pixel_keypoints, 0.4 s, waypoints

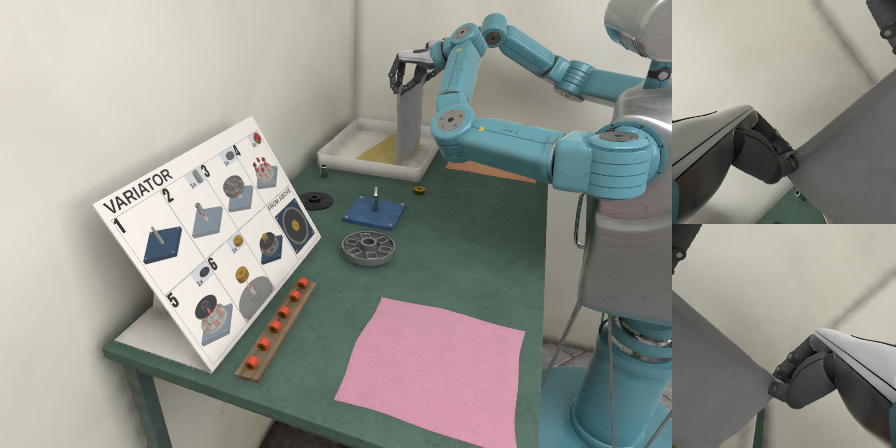R 265 -449 1418, -37 67 64, -78 -60 18, 0, tips 16 32 124, 22 45 124, 5 46 125. L 164 -363 1269, -37 67 64, 78 60 -17, 0, tips 16 -34 123, 20 -46 124, 4 -44 124. Base. Camera 565, 0 -86 -50

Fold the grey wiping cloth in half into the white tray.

R607222503589280503584275503t501512496i498491496m500495497 L581239502562302502556296502t501488496i500510496m501501499 B500500500
